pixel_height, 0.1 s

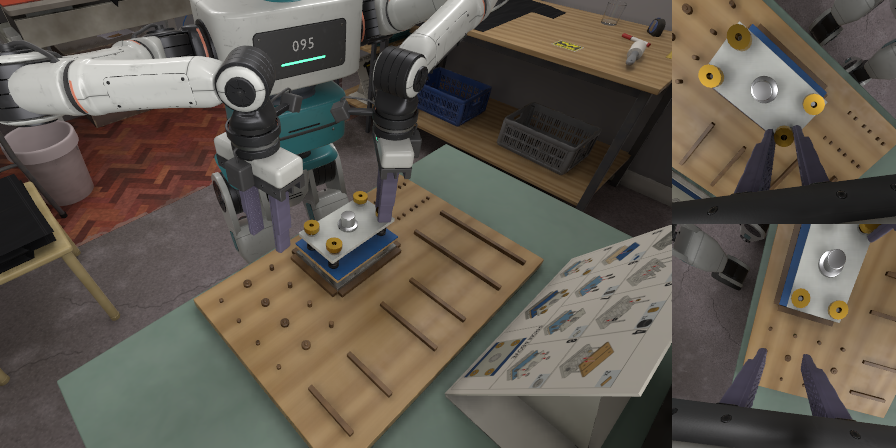R -102 466 462, 0 100 0, 77 0 -63, 50. L 95 498 561, 0 100 0, -4 0 100, 27. Base. Camera 619, 1 69 72, 100 -1 0

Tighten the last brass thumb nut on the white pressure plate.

R268233153 L382208121500555500495 B500500500
